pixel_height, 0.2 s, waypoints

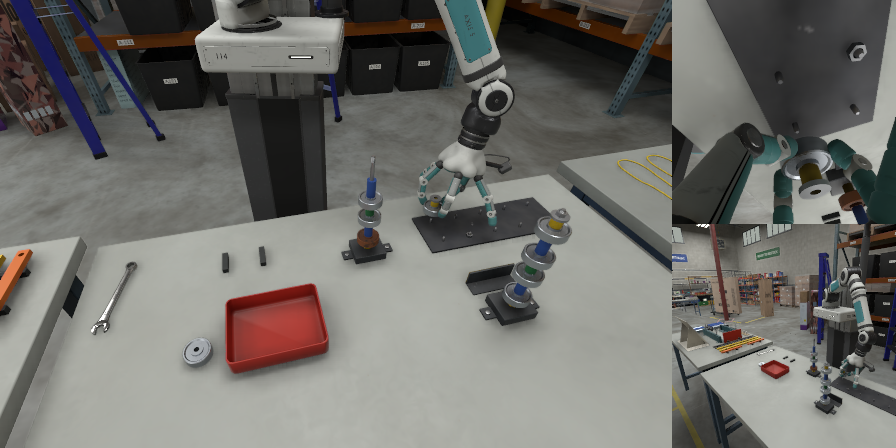R 251 526 654, -24 96 -16, -80 -28 -52, 50, tips 0 5 138, 110 -36 130, 29 37 147, -29 38 147, -110 -36 130. Base. Camera 575, -1 67 74, 100 1 0

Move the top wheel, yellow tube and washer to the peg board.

R443204044500500499485t500500500i501500499m491498499r509497499l499500499
